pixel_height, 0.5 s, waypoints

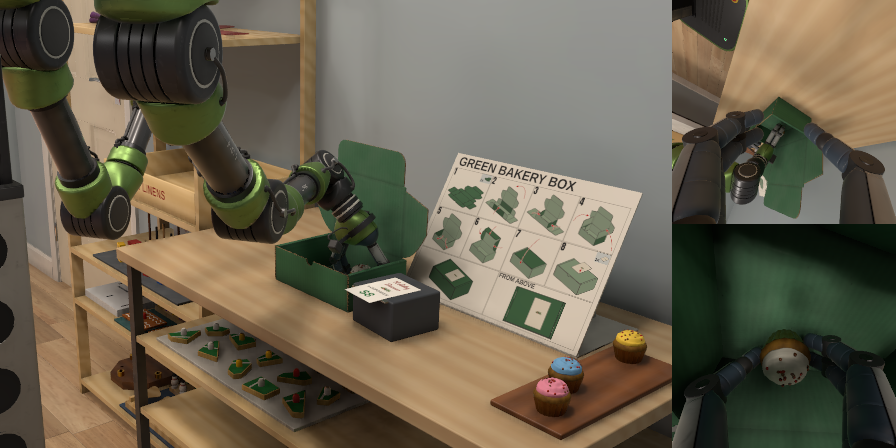R 60 590 1622, 12 97 21, -86 0 51, 43, tips 0 -30 146, 12 30 147, -12 30 147. L -247 411 1773, 42 85 -31, 34 18 92, 44, tips 0 31 146, 12 -30 146, -12 -30 147. Base. Camera 614, 0 28 96, 100 -1 0

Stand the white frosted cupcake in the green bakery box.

R362263054500498499520t500487500i500514500m500513500 L217172204500500500499t500500500i500500500m500500500 B500500500
